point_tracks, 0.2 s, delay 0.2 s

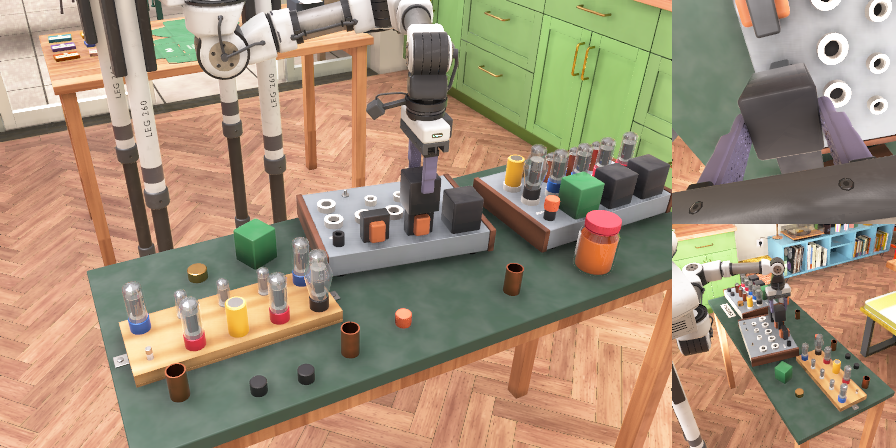R 150 -83 1157, 1 84 54, -25 -52 81, 56. Base. Camera 729, -1 -84 -54
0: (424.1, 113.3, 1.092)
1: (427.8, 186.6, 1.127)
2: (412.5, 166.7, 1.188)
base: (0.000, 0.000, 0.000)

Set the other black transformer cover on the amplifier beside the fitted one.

0: (422.8, 136.8, 1.116)
1: (425.4, 206.4, 1.154)
2: (412.4, 188.6, 1.208)
